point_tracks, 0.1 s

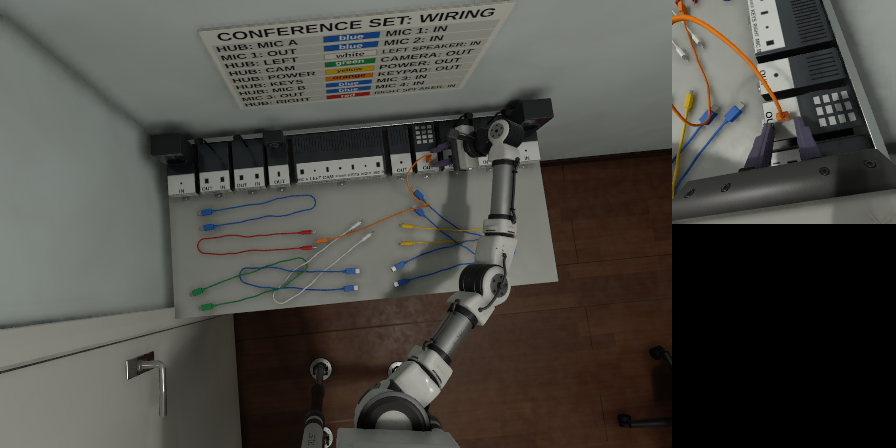R 279 -185 1295, -57 13 81, -10 -99 9, 29. Base. Camera 1319, 0 -13 -99
0: (470.1, 145.1, 1.197)
1: (436.4, 165.1, 1.293)
2: (434.2, 147.9, 1.297)
base: (0.000, 0.000, 0.000)

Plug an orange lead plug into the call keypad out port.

0: (479.2, 144.2, 1.170)
1: (444.1, 164.8, 1.265)
2: (441.9, 147.1, 1.269)
